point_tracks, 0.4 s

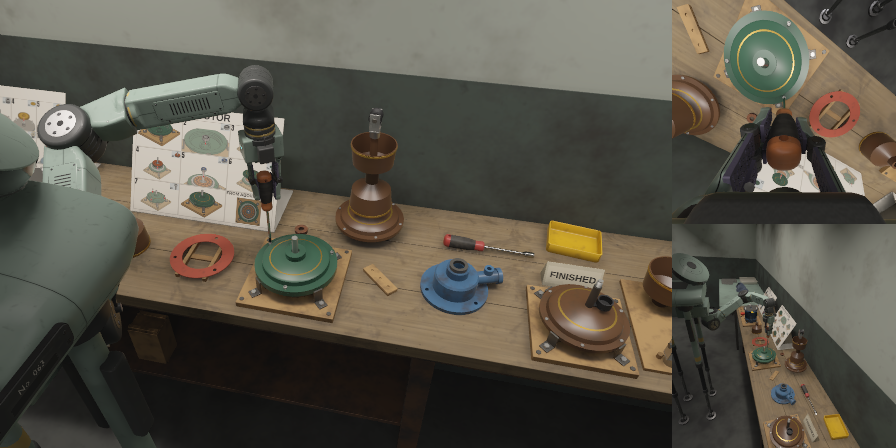R -158 -77 1174, -1 76 65, -93 23 -28, 30. Base. Camera 934, 1 -76 -65
0: (260.2, 142.7, 1.096)
1: (275.5, 186.4, 1.181)
2: (253.7, 191.1, 1.167)
base: (0.000, 0.000, 0.000)

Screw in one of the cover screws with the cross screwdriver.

0: (261.2, 145.7, 1.102)
1: (272.0, 187.1, 1.192)
2: (258.9, 195.5, 1.167)
